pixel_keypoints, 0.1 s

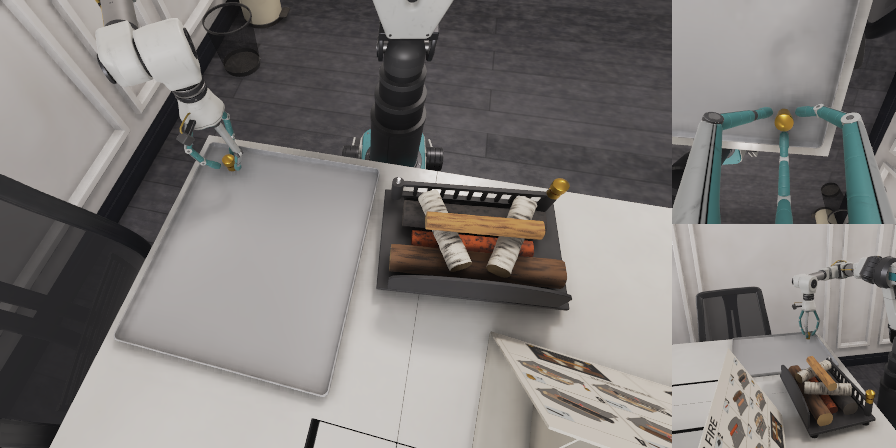R -247 -147 842, 7 46 89, -78 -53 33, 40, tips 0 -26 199, 23 13 199, -23 13 199. Base. Camera 694, -7 -46 -89

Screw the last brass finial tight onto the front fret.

R373350500399410504387398496t500511500i491495500m510494500 B500500500
